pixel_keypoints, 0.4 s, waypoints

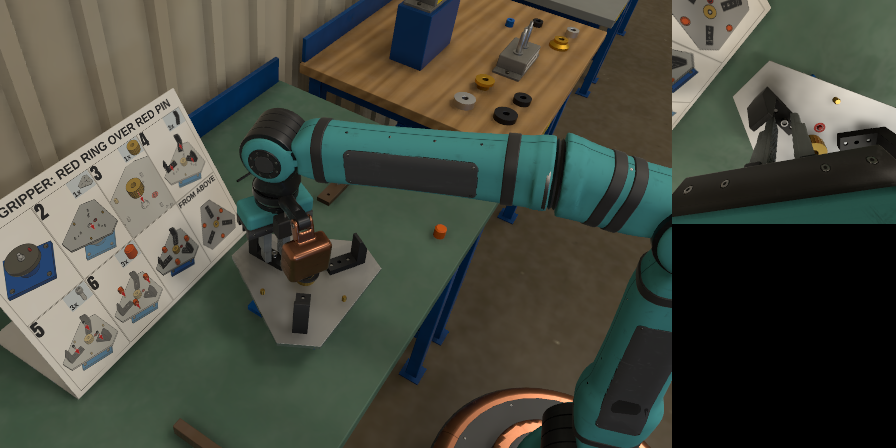R -104 45 972, -9 69 71, 86 -30 40, 19. Base. Camera 832, 8 -69 -72

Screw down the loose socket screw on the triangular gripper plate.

R439462501431549496444528505 B500500500
